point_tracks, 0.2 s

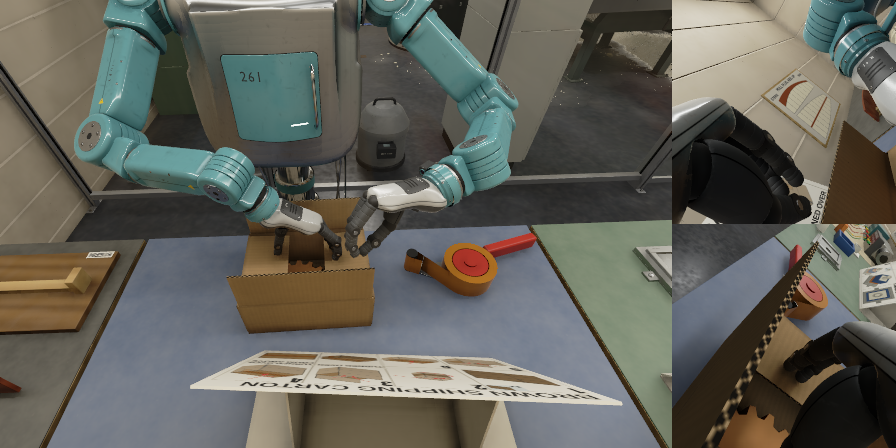R -60 53 662, 3 70 71, 100 1 -4, 96, tips 15 -10 124, 21 106 124, 4 106 125. L 36 34 508, -49 81 32, 77 23 60, 8, tips 15 -35 124, 21 -58 125, 4 -58 125. Base. Camera 616, -2 -70 -71
0: (298.7, 205.0, 0.576)
1: (276.1, 249.3, 0.664)
2: (334.0, 249.8, 0.659)
3: (0.015, -0.010, 0.124)
4: (0.021, 0.106, 0.124)
5: (0.004, 0.106, 0.125)
10: (401.6, 178.0, 0.469)
11: (364.9, 246.8, 0.516)
12: (351.5, 243.4, 0.499)
13: (0.015, -0.035, 0.124)
14: (0.021, -0.058, 0.125)
15: (0.004, -0.058, 0.125)
base: (0.000, 0.000, 0.000)

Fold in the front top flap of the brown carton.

0: (298.5, 206.3, 0.578)
1: (276.0, 250.1, 0.667)
2: (333.7, 250.7, 0.662)
3: (0.015, -0.008, 0.125)
5: (0.003, 0.107, 0.125)
10: (385.8, 193.9, 0.477)
11: (355.3, 268.9, 0.500)
12: (341.7, 265.0, 0.482)
13: (0.015, -0.034, 0.124)
14: (0.021, -0.059, 0.125)
